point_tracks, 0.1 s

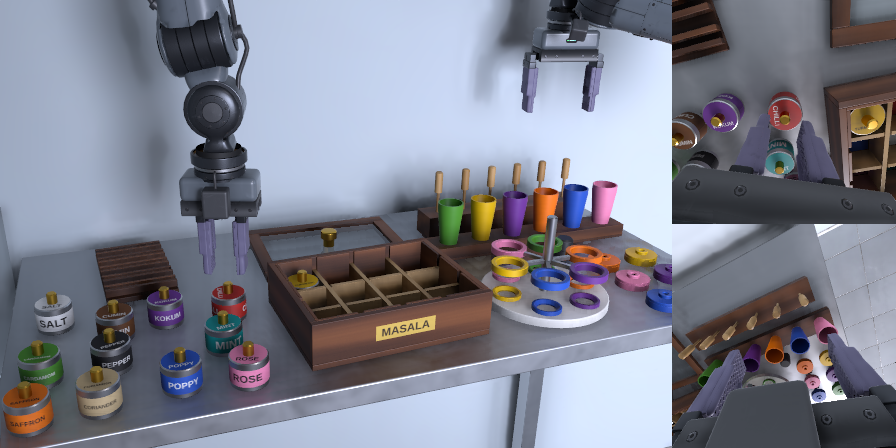R 375 -203 1210, 0 93 37, 100 -3 8, 94. L -145 50 943, 0 93 37, 100 1 -3, 32. Base. Camera 479, 0 -93 -37
0: (565.8, 29.5, 1.165)
1: (524.1, 103.2, 1.206)
2: (589.8, 102.2, 1.215)
10: (219.3, 174.1, 0.898)
11: (244.2, 261.4, 0.942)
12: (205.1, 260.9, 0.944)
base: (0.000, 0.000, 0.000)

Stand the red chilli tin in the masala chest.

0: (566.1, 29.5, 1.165)
1: (524.4, 103.2, 1.206)
2: (590.1, 102.2, 1.214)
10: (221.3, 192.2, 0.907)
11: (244.4, 277.8, 0.951)
12: (208.6, 277.3, 0.952)
